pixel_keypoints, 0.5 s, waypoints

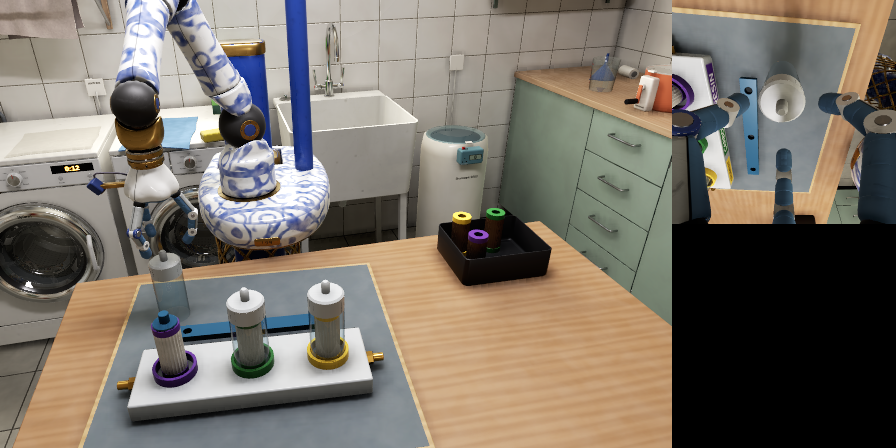R -323 28 945, 1 88 47, 31 -45 84, 73, tips 0 -45 147, 39 22 147, -38 22 147. Base. Camera 1507, -2 -88 -47

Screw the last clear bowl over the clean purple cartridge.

R319476528316578530343543523t500501500i499500500m501500500 B500500500
